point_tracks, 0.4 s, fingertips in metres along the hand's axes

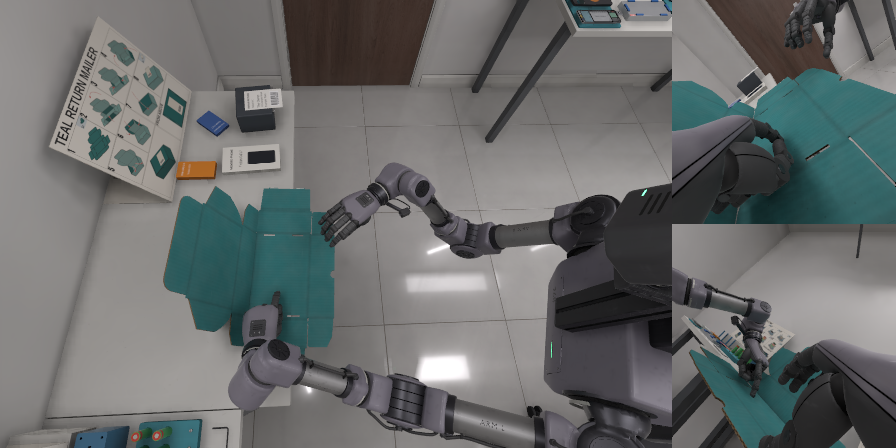R 7 35 870, -61 68 40, -45 12 -89, 60, tips 15 12 124, 24 87 125, 5 87 125, -14 86 122, -36 86 109. L -156 242 839, -4 24 97, 7 97 -23, 0, tips 33 -78 94, 27 -112 121, 5 -40 64, -11 -37 59, -27 -36 55. Base. Camera 1667, 3 -40 -91
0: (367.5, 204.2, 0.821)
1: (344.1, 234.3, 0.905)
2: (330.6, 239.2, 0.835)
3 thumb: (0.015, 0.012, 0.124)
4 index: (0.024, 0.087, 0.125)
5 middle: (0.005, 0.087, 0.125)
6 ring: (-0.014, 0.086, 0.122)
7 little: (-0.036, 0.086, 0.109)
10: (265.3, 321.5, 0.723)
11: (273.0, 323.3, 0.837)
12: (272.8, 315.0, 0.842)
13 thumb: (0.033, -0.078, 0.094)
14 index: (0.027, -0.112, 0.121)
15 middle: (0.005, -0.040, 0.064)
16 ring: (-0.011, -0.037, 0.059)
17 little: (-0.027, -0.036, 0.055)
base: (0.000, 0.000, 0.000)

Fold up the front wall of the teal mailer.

0: (368.6, 208.0, 0.842)
1: (343.5, 237.3, 0.918)
2: (332.9, 240.9, 0.860)
3 thumb: (0.015, 0.017, 0.124)
4 index: (0.024, 0.077, 0.125)
5 middle: (0.005, 0.077, 0.125)
6 ring: (-0.014, 0.077, 0.122)
7 little: (-0.035, 0.078, 0.109)
10: (267.4, 321.0, 0.735)
11: (274.8, 325.3, 0.847)
12: (274.6, 317.2, 0.853)
13 thumb: (0.033, -0.078, 0.095)
14 index: (0.025, -0.093, 0.125)
